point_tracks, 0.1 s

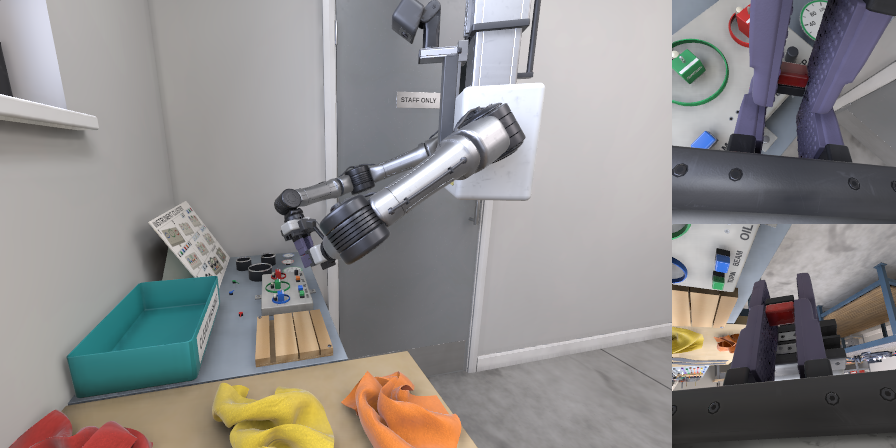R -97 85 1001, 38 92 -14, 67 -17 72, 19. L -86 118 998, -63 37 68, 67 -17 72, 26. Base. Camera 1292, -1 -98 -22
0: (292.3, 215.6, 1.017)
1: (301.0, 250.3, 0.987)
2: (309.8, 247.6, 1.015)
10: (331.7, 247.5, 0.917)
11: (313.8, 257.3, 1.015)
12: (303.6, 260.8, 0.982)
base: (0.000, 0.000, 0.000)

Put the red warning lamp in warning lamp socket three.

0: (292.3, 215.6, 1.017)
1: (303.2, 249.6, 0.994)
2: (307.7, 248.2, 1.008)
10: (331.7, 247.6, 0.917)
11: (314.2, 257.2, 1.016)
12: (303.3, 261.0, 0.981)
